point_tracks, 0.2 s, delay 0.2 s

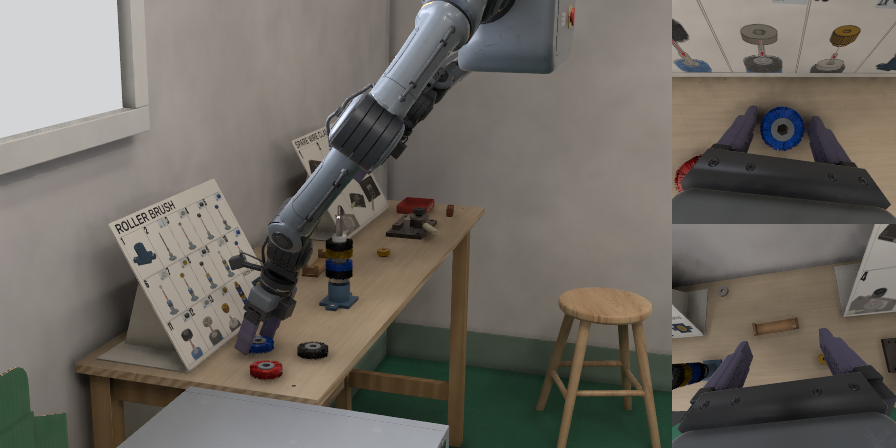R 64 -126 2373, -58 74 35, 25 -24 94, 94. L -154 221 1899, -34 84 42, 51 -22 84, 72. Base. Camera 709, 0 -97 -25
0: (392.1, 132.0, 2.332)
1: (356.3, 175.1, 2.320)
2: (367.2, 166.0, 2.426)
10: (273.9, 287.2, 1.849)
11: (267.8, 330.9, 1.937)
12: (240.4, 345.8, 1.861)
base: (0.000, 0.000, 0.000)

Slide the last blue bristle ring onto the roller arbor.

0: (392.1, 132.0, 2.332)
1: (356.3, 175.0, 2.320)
2: (367.2, 166.0, 2.426)
10: (274.0, 287.1, 1.849)
11: (264.1, 332.8, 1.927)
12: (244.4, 343.6, 1.872)
